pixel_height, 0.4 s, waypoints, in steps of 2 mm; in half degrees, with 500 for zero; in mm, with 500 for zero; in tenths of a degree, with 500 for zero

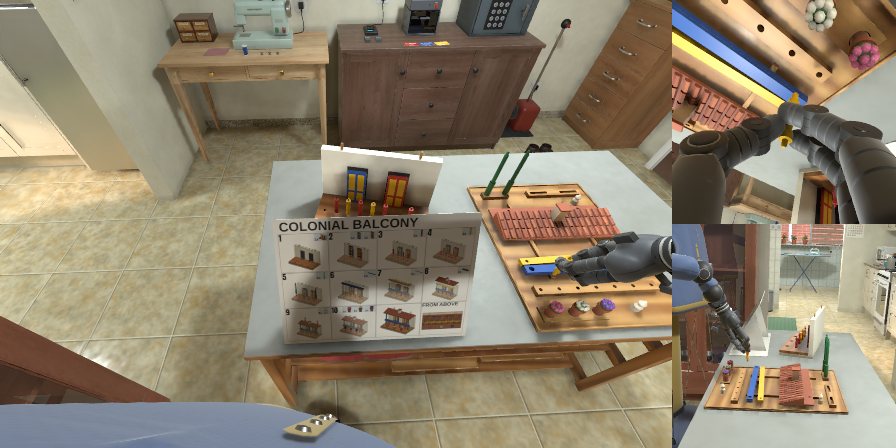R 540 574 378, -12 87 48, -82 19 -54, 0, tips 0 -10 176, 15 3 175, -15 15 179. Base. Camera 1481, 0 76 66, 100 1 0

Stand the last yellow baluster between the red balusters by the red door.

R513226472499485500500t500511495i500497499m500485494 B500500500
